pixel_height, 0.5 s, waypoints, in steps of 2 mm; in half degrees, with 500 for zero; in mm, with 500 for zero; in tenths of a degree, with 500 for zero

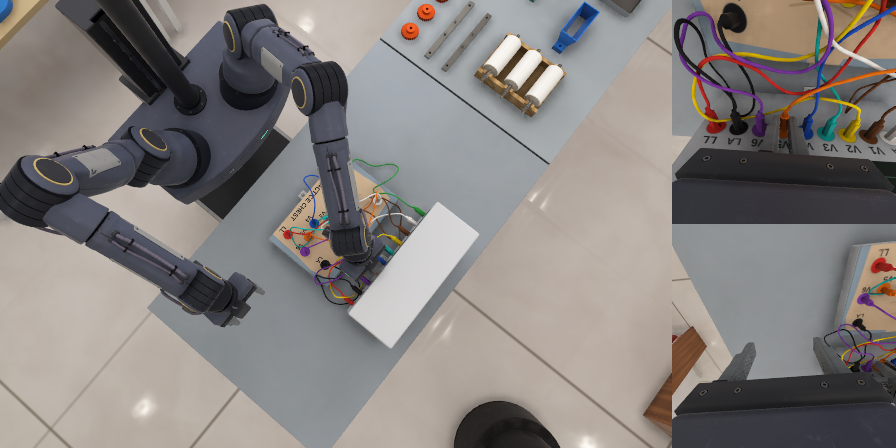R -216 1079 -29, 21 96 -16, 63 0 78, 80. L 82 1160 65, 27 94 -22, 64 0 77, 11. Base. Camera 2131, -1 99 15, 100 1 0

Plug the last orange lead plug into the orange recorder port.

R247305526500500500500 L374270485498499499489 B500500500
